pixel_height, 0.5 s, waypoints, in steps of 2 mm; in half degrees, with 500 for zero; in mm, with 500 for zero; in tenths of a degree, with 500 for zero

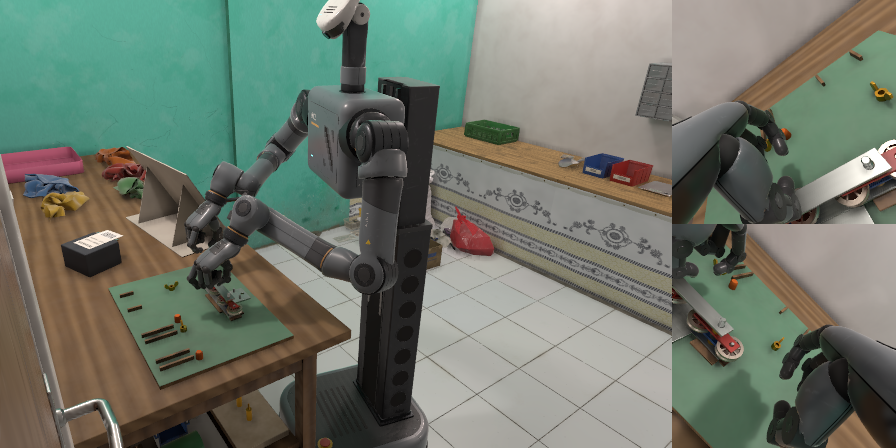R -360 645 1267, 0 100 -1, -68 0 -73, 12, tips 17 26 108, 26 66 109, 6 43 75, -13 40 66. L -297 658 1078, -3 100 0, 78 2 63, 12, tips 17 -26 108, 26 -66 109, 6 -45 69, -13 -41 62. Base. Camera 1511, 1 40 92, 100 -3 0

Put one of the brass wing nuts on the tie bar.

R189261423501575501501t500500500i500499500m500500499r500500500 L189309417495538508499t500501500i501500500m500501505r500501505 B500500500
